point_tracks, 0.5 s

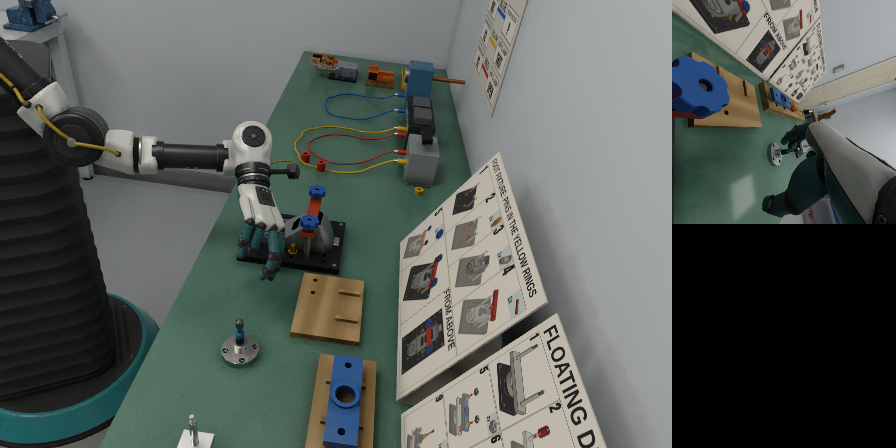R -149 70 898, -33 93 17, 62 35 -70, 78, tips 15 0 124, 24 93 125, 7 93 125, -10 40 66, -21 39 59. Base. Camera 1511, 10 -80 -59
0: (273.8, 199.6, 0.878)
1: (240.2, 250.7, 0.932)
2: (267.4, 272.4, 0.863)
3: (0.015, 0.000, 0.124)
4: (0.024, 0.093, 0.125)
5: (0.007, 0.093, 0.125)
6: (-0.010, 0.040, 0.066)
7: (-0.021, 0.039, 0.059)
base: (0.000, 0.000, 0.000)

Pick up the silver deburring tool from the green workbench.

0: (264.7, 239.6, 0.892)
1: (222.1, 299.0, 0.877)
2: (273.3, 310.8, 0.855)
7: (-0.022, 0.039, 0.059)
